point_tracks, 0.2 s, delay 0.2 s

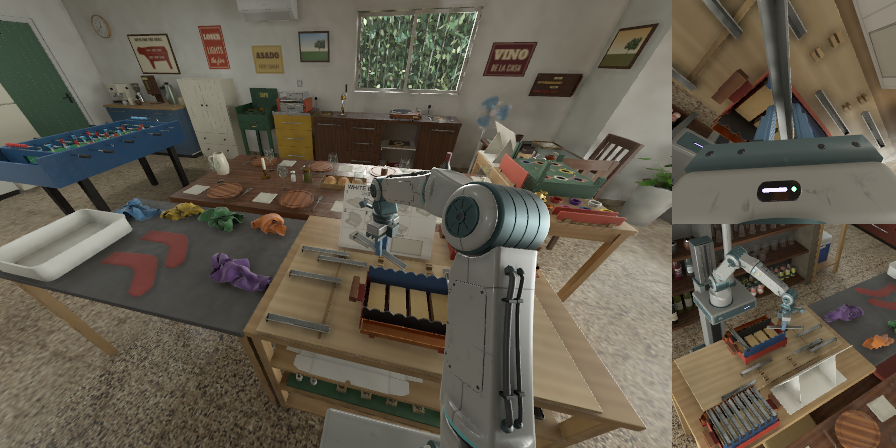R 154 87 760, 6 84 53, 73 -40 56, 23. Base. Camera 726, 0 -81 -59
0: (382.4, 218.5, 0.696)
1: (376.5, 251.8, 0.748)
2: (384.4, 245.8, 0.772)
base: (0.000, 0.000, 0.000)

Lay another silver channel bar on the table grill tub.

0: (410.9, 235.8, 0.651)
1: (400.8, 267.8, 0.710)
2: (409.3, 265.8, 0.717)
